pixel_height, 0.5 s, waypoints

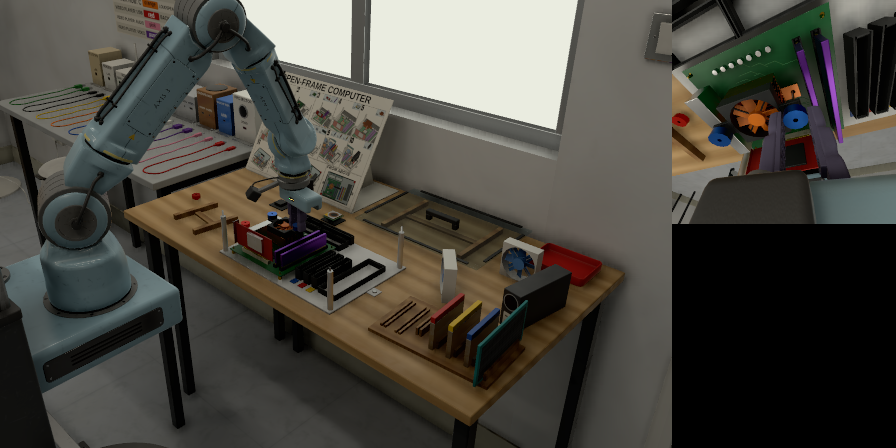R -89 658 1273, 0 100 0, 61 0 -79, 22. Base. Camera 742, 0 46 89, 100 0 0

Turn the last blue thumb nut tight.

R299220083500634500494 B500500500
